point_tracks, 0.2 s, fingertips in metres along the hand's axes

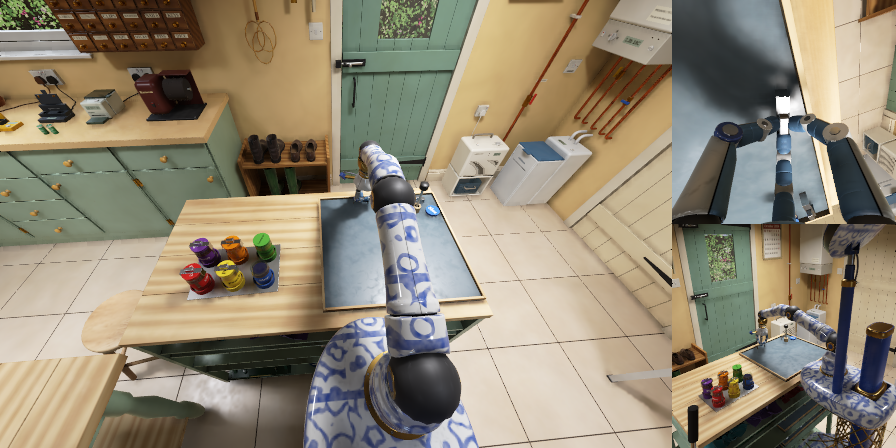R 114 -111 1004, 1 52 86, 67 -64 38, 10, tips 0 -13 145, 12 7 145, -11 6 145. Base. Head -4 50. Camera 743, 0 -64 -77
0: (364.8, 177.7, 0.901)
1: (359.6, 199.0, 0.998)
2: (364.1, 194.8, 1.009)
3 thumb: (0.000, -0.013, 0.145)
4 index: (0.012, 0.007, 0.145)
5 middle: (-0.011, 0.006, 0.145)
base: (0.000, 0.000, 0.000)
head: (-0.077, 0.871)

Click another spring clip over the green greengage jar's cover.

0: (364.9, 176.5, 0.897)
1: (360.5, 197.3, 0.996)
2: (363.5, 194.5, 1.003)
3 thumb: (0.000, -0.004, 0.141)
4 index: (-0.001, -0.001, 0.139)
5 middle: (0.001, 0.000, 0.139)
